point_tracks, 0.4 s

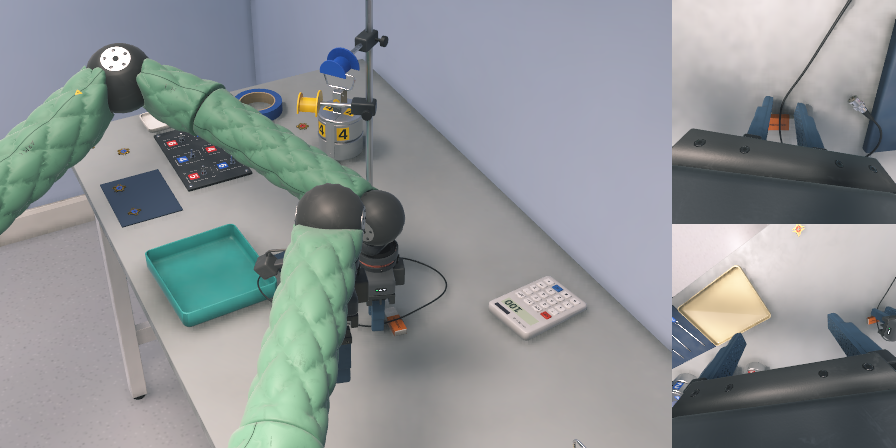R -3 160 1430, 2 80 60, -18 -59 79, 110. L 68 156 1802, 2 80 60, -10 -60 79, 30. Camera 2044, -2 -80 -60
0: (331.1, 273.0, 1.358)
1: (342.0, 375.5, 1.379)
2: (324.6, 310.0, 1.482)
10: (375.7, 260.2, 1.730)
11: (373.3, 305.3, 1.822)
12: (377.1, 325.0, 1.782)

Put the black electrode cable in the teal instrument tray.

0: (331.1, 273.3, 1.358)
1: (342.0, 375.7, 1.379)
2: (324.6, 310.1, 1.481)
10: (375.3, 261.9, 1.731)
11: (373.3, 306.9, 1.823)
12: (377.0, 326.6, 1.783)
